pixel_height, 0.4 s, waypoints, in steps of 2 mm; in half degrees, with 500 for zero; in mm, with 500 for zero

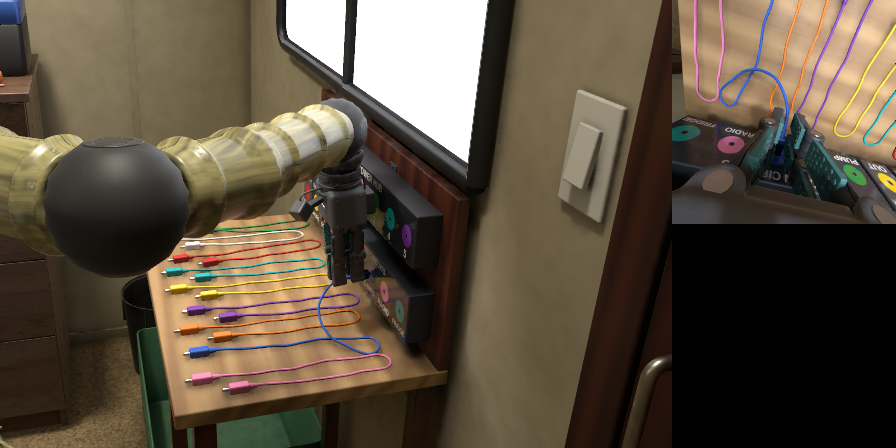R 38 522 1002, 11 99 4, -31 -1 95, 12. Camera 1366, 2 41 91, 100 -4 0

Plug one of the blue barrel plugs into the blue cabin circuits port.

R350268422501501499488
